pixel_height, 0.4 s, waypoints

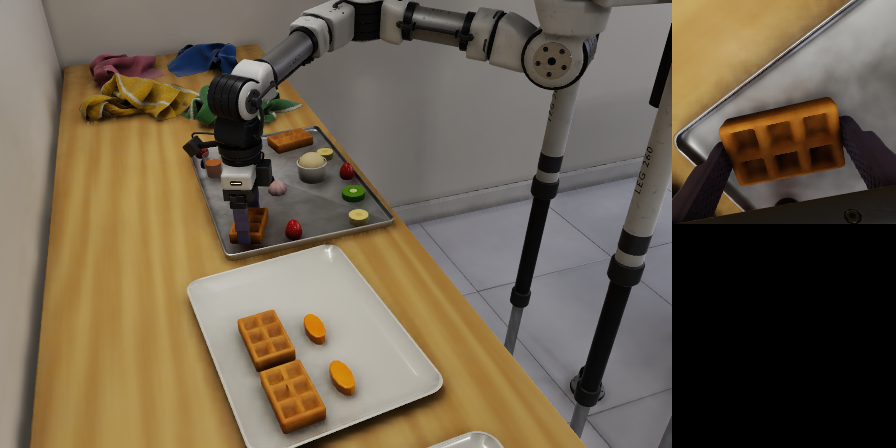R -159 560 866, 0 100 0, 5 0 100, 86. Base. Camera 583, -1 55 84, 100 2 0

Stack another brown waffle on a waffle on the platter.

R248220023500500500497 B500500500
